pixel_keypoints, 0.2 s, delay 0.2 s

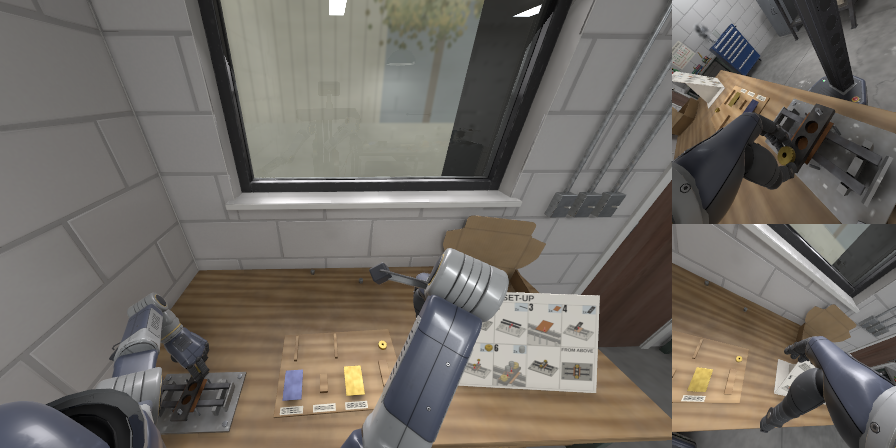R 175 193 470, 0 86 51, 31 -48 82, 96, tips 15 -12 123, 21 106 124, 4 106 125, -13 107 122, -28 104 102. L -424 446 676, 1 86 51, -91 -21 37, 22, tips 15 -28 124, 24 -65 126, 7 -66 126, -10 -43 56, -22 -42 51. Base. Camera 803, 0 -86 -51

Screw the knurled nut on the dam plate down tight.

R594571501 L345683500355715495364720505t500501500i500499500m500499500r500500500l500500500 B500500500
